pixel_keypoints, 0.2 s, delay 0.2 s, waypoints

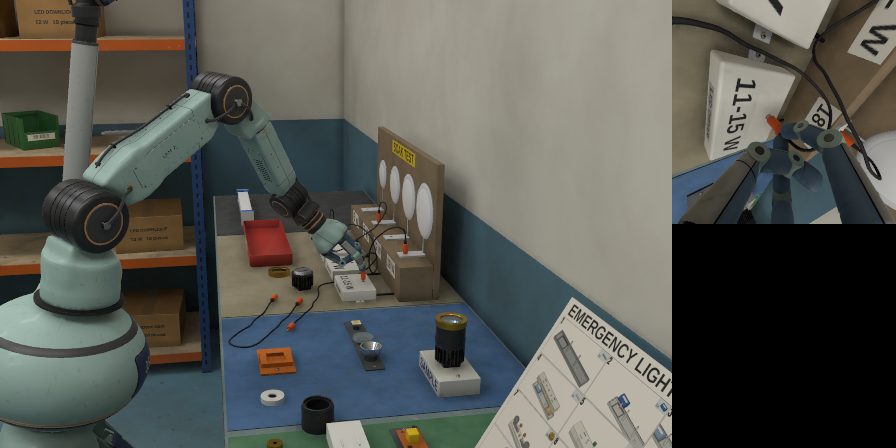R 63 107 1841, 71 68 19, 70 -68 -20, 13, tips 0 28 102, 8 0 144, -8 0 144. Base. Camera 673, 0 -96 -27

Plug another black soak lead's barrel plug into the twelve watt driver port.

R490519501517574502530558501t500500499i483497490m517496489 B500500500
